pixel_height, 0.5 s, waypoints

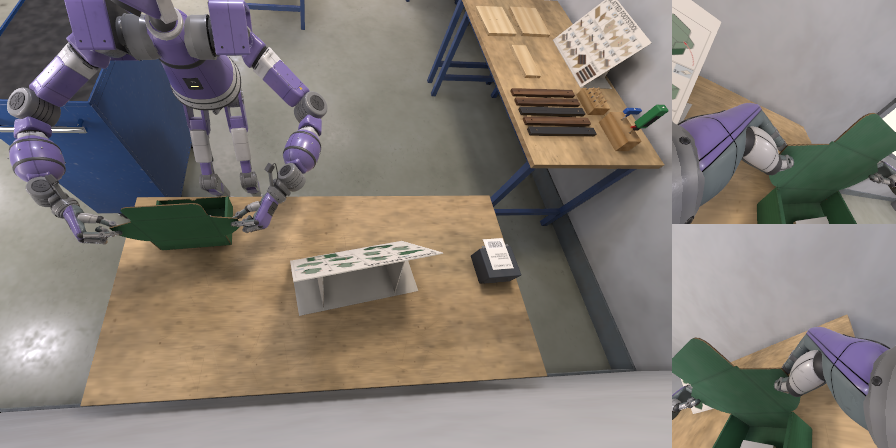R -578 858 382, 94 34 7, 8 0 -100, 0, tips 15 39 125, 16 54 126, 6 43 74, -10 40 66. L -244 859 424, -92 35 -16, -18 0 98, 0, tips 15 -37 124, 17 -53 126, 6 -43 75, -10 -40 66. Base. Camera 1039, 7 89 45, 100 -8 0

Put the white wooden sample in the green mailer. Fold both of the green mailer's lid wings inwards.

R119223180500526500500t502517493i503484493m500500495r500500495 L232215179500474500500t502483494i503519492m500500497r500500497 B500500500
